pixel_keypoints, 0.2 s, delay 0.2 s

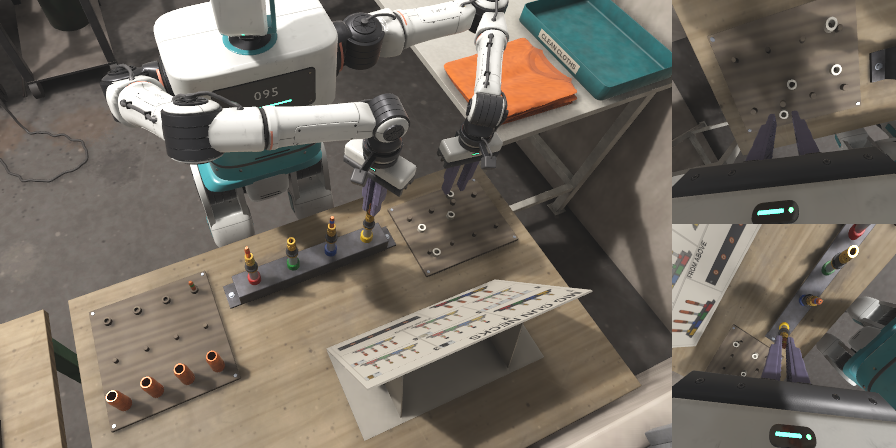R 75 -37 995, -3 52 85, -78 -55 30, 9. L 289 -93 1174, -4 52 85, -96 23 -18, 30. Base. Camera 991, 3 -52 -85

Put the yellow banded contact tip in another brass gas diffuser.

R541420502543482499526465504 L629395500 B500500500
